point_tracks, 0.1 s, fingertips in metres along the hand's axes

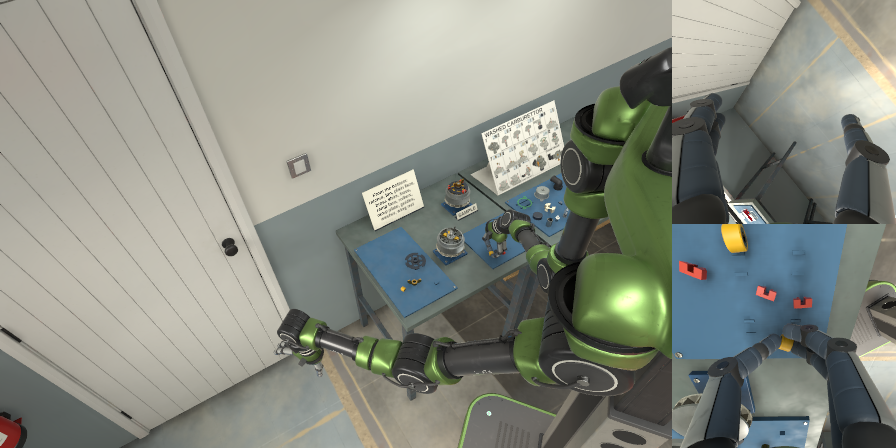R 631 108 1638, 16 69 70, 52 55 -66, 5, tips 0 -12 145, 12 7 145, -12 14 147. L -114 424 1260, -29 51 81, 86 52 -1, 126, tips 0 75 145, 12 -74 147, -12 -74 147. Base. Camera 2184, -15 -69 -71
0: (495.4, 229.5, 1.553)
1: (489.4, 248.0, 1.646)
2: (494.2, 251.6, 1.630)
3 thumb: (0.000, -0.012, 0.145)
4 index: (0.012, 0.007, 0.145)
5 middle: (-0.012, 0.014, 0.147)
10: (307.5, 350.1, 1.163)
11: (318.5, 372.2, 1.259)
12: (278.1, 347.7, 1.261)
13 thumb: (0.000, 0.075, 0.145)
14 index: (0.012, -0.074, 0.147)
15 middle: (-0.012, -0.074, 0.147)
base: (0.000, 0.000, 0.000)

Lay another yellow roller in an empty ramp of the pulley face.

0: (494.2, 223.3, 1.533)
1: (488.8, 242.6, 1.625)
2: (492.7, 245.5, 1.612)
3 thumb: (0.000, -0.008, 0.144)
4 index: (0.012, 0.006, 0.145)
5 middle: (-0.012, 0.009, 0.145)
10: (307.5, 350.2, 1.162)
11: (318.5, 372.3, 1.259)
12: (278.1, 347.7, 1.261)
